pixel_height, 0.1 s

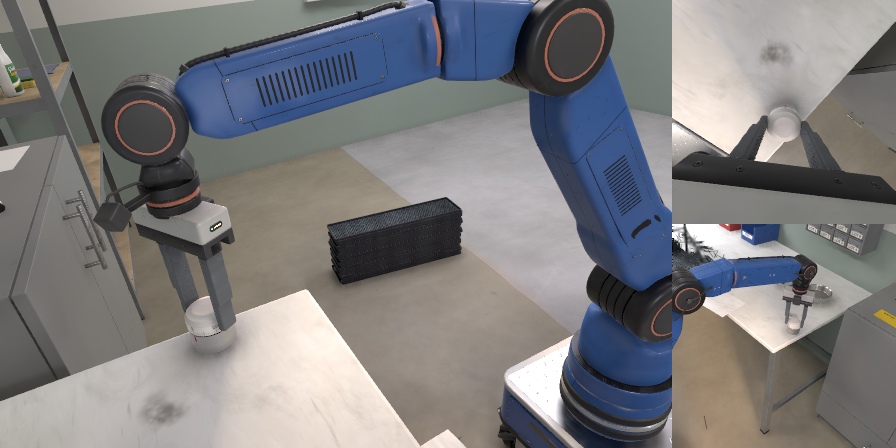R -218 389 482, -1 100 1, -84 -1 55, 61. Camera 442, -5 49 87, 99 10 0

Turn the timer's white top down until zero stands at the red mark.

R207311052500499500529
